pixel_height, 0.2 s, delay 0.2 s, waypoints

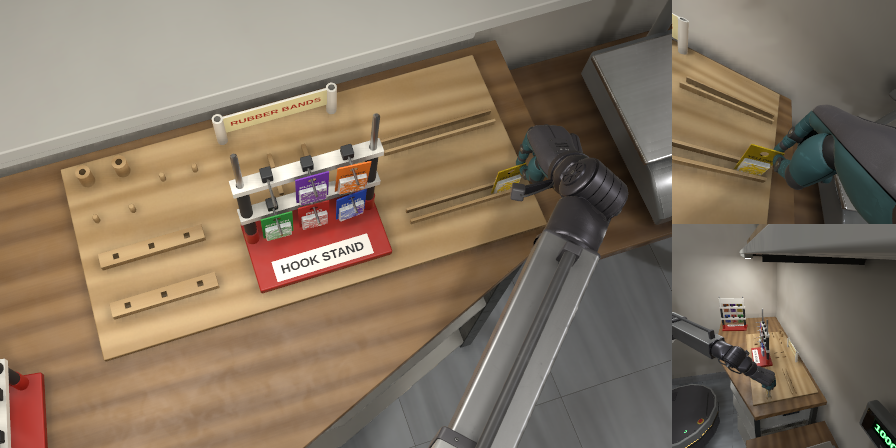R 310 1235 584, -11 99 6, -2 -7 100, 0, tips 17 45 120, 22 58 122, 6 37 87, -9 31 78, -18 32 70. Camera 1324, 1 93 37, 100 -1 0

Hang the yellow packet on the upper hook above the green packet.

R527162105500500501500t500509497i500499499m500499500r500500499l500500500
